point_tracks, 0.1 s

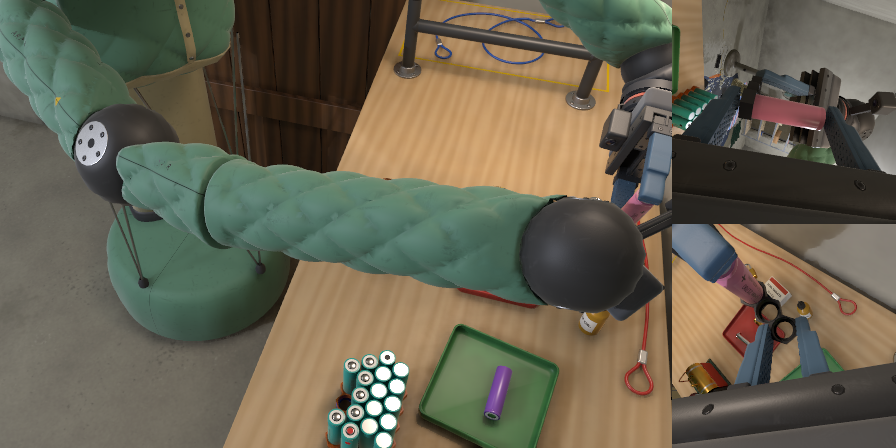R 287 37 645, 49 7 87, 56 74 -37, 24. L 312 -13 644, -35 86 -38, -4 -42 -91, 81. Camera 777, 0 -64 -77
0: (593.8, 255.9, 0.540)
1: (593.1, 242.5, 0.653)
2: (623.2, 274.1, 0.636)
10: (649.2, 119.8, 0.690)
11: (652.7, 187.5, 0.598)
12: (614.1, 230.1, 0.690)

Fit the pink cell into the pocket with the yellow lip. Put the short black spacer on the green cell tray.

0: (594.6, 255.3, 0.541)
1: (601.2, 250.8, 0.649)
2: (615.1, 265.2, 0.641)
10: (649.2, 120.2, 0.689)
11: (656.1, 184.0, 0.591)
12: (611.7, 233.3, 0.696)
